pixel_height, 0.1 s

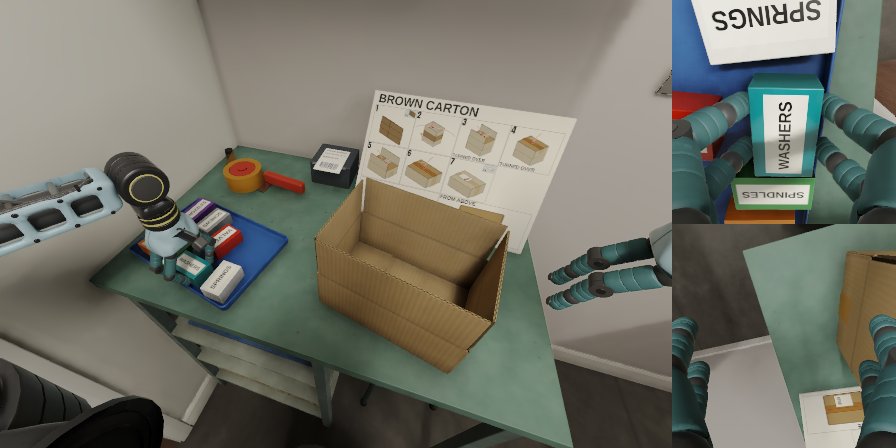R 312 274 133, 0 100 0, -85 0 52, 112, tips 18 -66 131, 19 66 131, -19 66 131, -19 -66 131. L -301 472 340, 0 100 0, -47 0 -88, 40, tips 18 29 131, 19 -28 131, -19 -28 131, -19 29 131. Base. Head 18 46. Camera 513, 0 72 70, 100 0 0

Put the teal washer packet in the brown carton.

R632315239t500500500i500500500m500500500r500500500 L184246101500507500485t500490498i500517495m500516496r500484496 B500500500
